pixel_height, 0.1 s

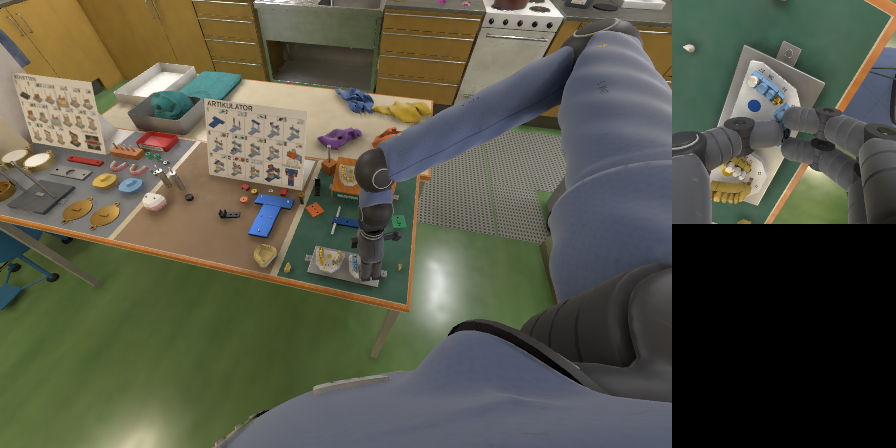R 86 726 401, -1 100 2, 13 2 -99, 0, tips 0 -12 159, 15 8 160, -15 8 160. Base. Head -20 52. Camera 795, 0 79 61, 100 0 0

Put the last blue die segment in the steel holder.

R364267060503500499500t500504498i500497499m500496498 B500500500
